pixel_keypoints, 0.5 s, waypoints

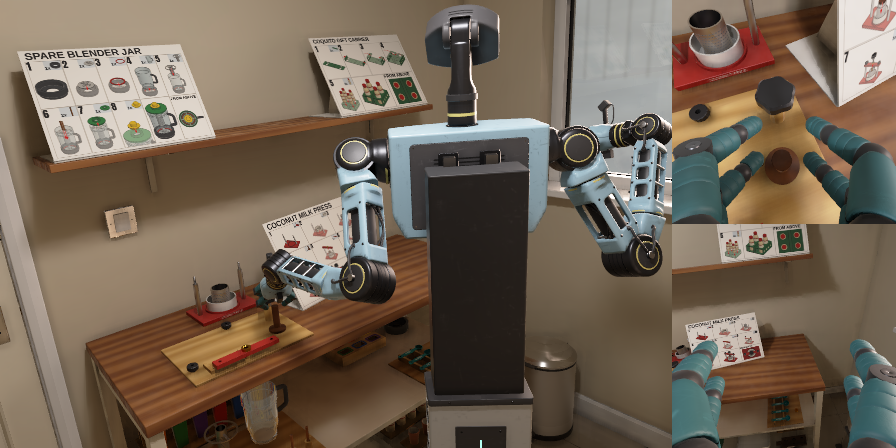R 617 -217 1407, -54 0 84, 83 -14 54, 112, tips 19 -66 131, 19 66 131, -19 66 131, -19 -66 131. L -178 216 1509, -16 49 86, 95 -16 27, 37, tips 19 26 131, 19 -27 131, -19 -27 131, -19 26 131. Base. Camera 1588, -8 -95 -29

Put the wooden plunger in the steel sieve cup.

R771369500 L440588500446610500430615501t500498500i500502500m500502500r500498500 B500500500
